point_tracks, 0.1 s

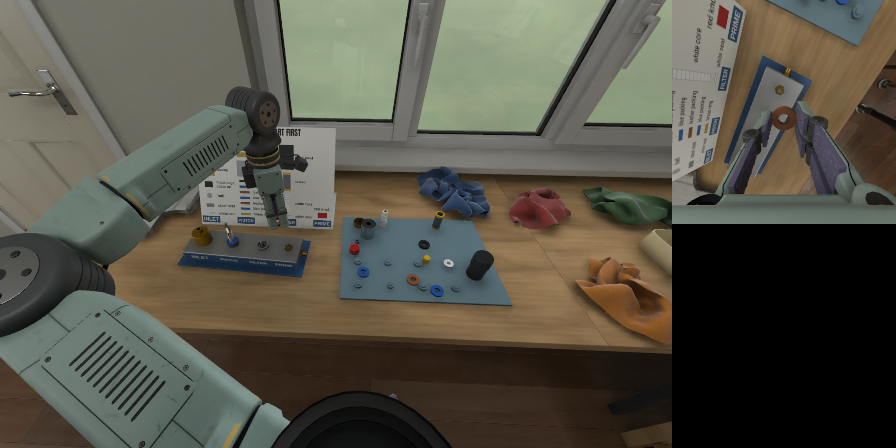R -140 -19 625, 1 72 69, 32 65 -69, 29. Base. Camera 1321, 0 -72 -69
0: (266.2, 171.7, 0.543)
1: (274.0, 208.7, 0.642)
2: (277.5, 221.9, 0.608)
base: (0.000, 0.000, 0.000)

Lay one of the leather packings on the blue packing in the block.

0: (240.4, 167.4, 0.551)
1: (252.2, 205.9, 0.647)
2: (253.3, 216.1, 0.620)
